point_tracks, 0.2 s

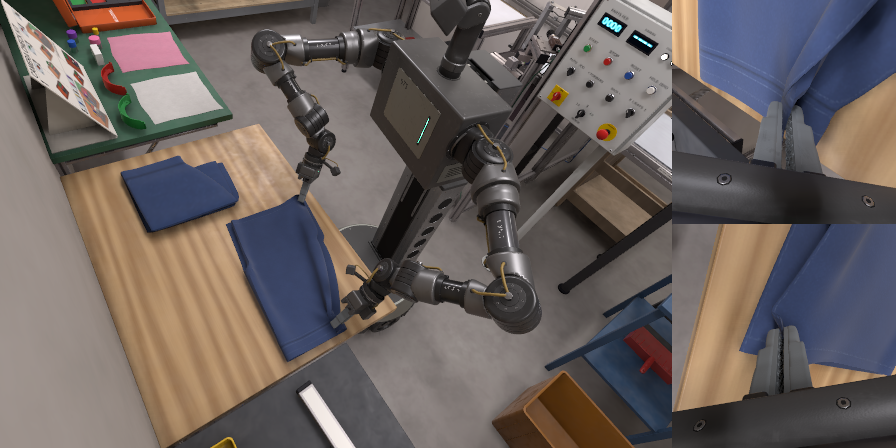R -115 -89 1323, -32 88 36, -19 31 -93, 3. L 3 273 1083, -68 66 32, 53 13 84, 6. Base. Camera 1048, 18 -59 -79
0: (311.7, 163.8, 1.280)
1: (302.0, 195.9, 1.334)
2: (300.2, 197.6, 1.313)
10: (366.4, 295.5, 1.044)
11: (338.4, 321.3, 1.094)
12: (333.5, 322.0, 1.072)
base: (0.000, 0.000, 0.000)

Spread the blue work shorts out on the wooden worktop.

0: (312.3, 164.3, 1.284)
1: (302.5, 196.4, 1.337)
2: (300.9, 197.9, 1.318)
10: (366.9, 295.7, 1.046)
11: (339.0, 321.4, 1.096)
12: (333.9, 322.2, 1.073)
